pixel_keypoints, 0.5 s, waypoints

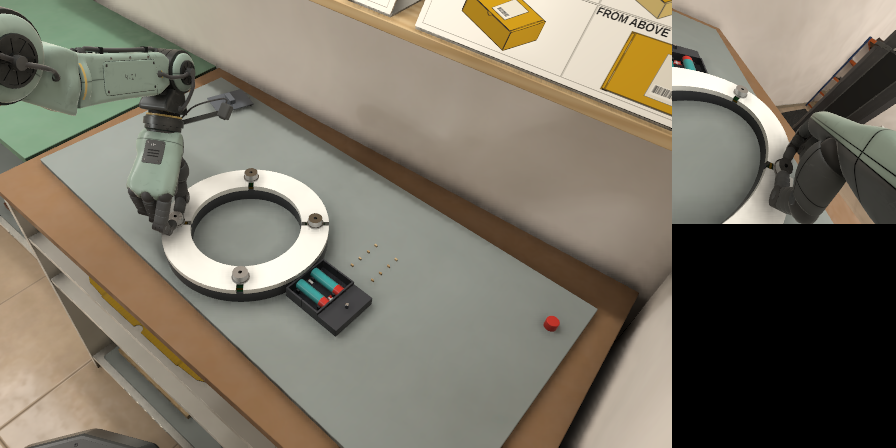R -291 -4 958, -4 73 69, -16 67 -72, 9, tips 23 36 128, 24 75 131, 8 54 75, -14 51 67. Base. Camera 1510, 5 -69 -72

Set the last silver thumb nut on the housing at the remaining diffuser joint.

R328417501342486503337505499t500499500i500501500m500500500r500500500 B500500500
